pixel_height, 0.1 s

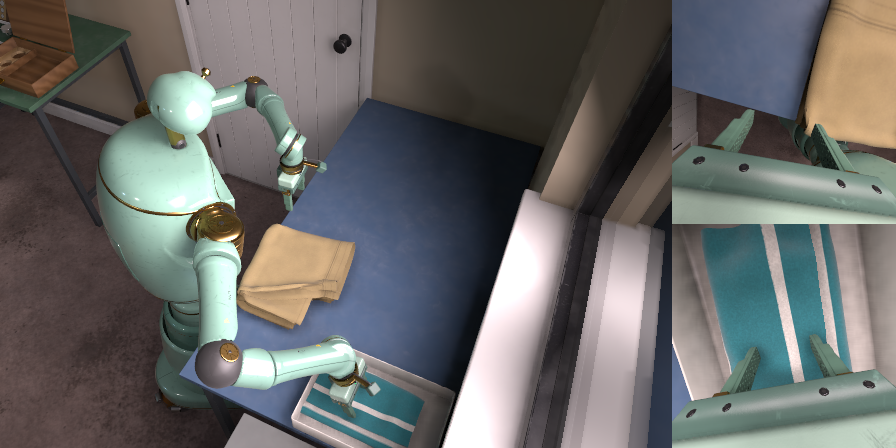R 53 1310 505, 25 96 -11, -41 0 -91, 70. L -125 1188 1083, 0 100 -1, -34 0 -94, 81. Base. Camera 1338, 0 77 63, 100 0 0

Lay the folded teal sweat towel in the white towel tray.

R355398025500500500501 L294195150 B500500500
